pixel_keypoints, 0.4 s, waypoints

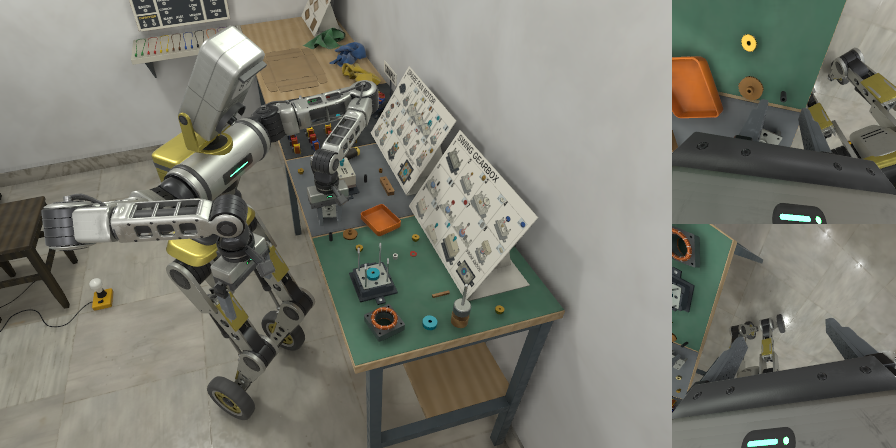R -179 141 995, 5 74 67, -50 60 -62, 110. L -18 -14 1452, 5 74 67, -96 22 -16, 44. Base. Camera 1055, -5 -74 -67

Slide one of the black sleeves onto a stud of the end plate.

R402539500 L489447509482498508502491508 B500500500
